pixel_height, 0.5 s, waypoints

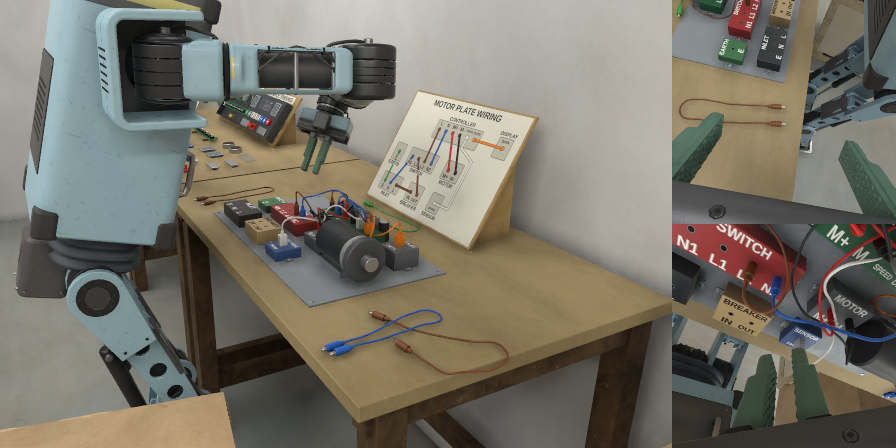R -55 361 1309, -33 86 -40, 93 20 -32, 15. L -397 268 1643, 32 71 -62, -88 -1 -47, 99. Base. Camera 518, 0 35 94, 100 0 0

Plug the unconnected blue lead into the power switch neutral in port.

R323180165532443546500 L184098251500500500500 B500500500
